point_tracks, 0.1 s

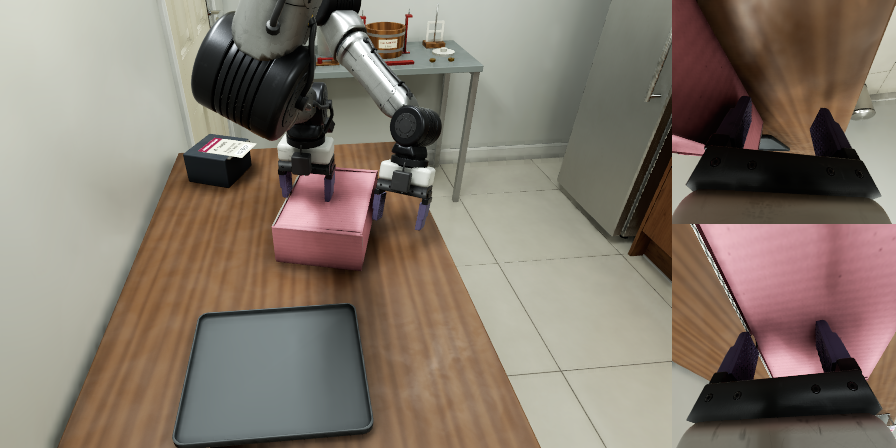R -54 -66 892, 0 82 58, 98 11 -15, 72. L 121 -12 888, -14 96 26, 92 23 -33, 74. Base. Camera 1401, -1 -82 -58
0: (304.6, 130.8, 0.823)
1: (284.1, 186.5, 0.899)
2: (330.3, 191.0, 0.885)
10: (409.5, 154.6, 0.857)
11: (421.8, 222.1, 0.872)
12: (374.9, 211.2, 0.904)
base: (0.000, 0.000, 0.000)

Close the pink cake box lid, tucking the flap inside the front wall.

0: (304.0, 130.9, 0.823)
1: (283.1, 186.3, 0.899)
2: (329.3, 191.1, 0.885)
10: (409.7, 153.1, 0.855)
11: (421.9, 220.8, 0.871)
12: (375.0, 209.9, 0.902)
